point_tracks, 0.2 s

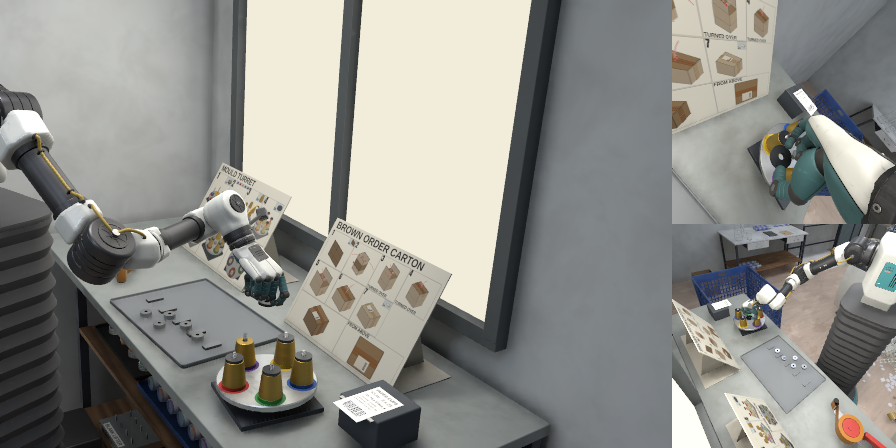R -154 176 1559, -7 95 31, 83 23 -51, 17, tips 17 24 107, 17 68 108, 6 45 63, -10 43 56, -22 41 51. Base. Camera 827, 7 -95 -31
0: (266.2, 252.1, 1.522)
1: (257.5, 301.2, 1.569)
2: (270.7, 306.0, 1.550)
3: (0.017, 0.024, 0.107)
4: (0.017, 0.068, 0.108)
5: (0.006, 0.045, 0.063)
6: (-0.010, 0.043, 0.056)
7: (-0.022, 0.041, 0.051)
base: (0.000, 0.000, 0.000)

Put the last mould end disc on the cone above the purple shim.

0: (266.4, 252.2, 1.523)
1: (260.3, 302.2, 1.566)
2: (268.2, 305.1, 1.555)
3: (0.017, 0.030, 0.104)
4: (0.018, 0.060, 0.104)
7: (-0.021, 0.041, 0.051)
base: (-0.001, 0.000, 0.001)
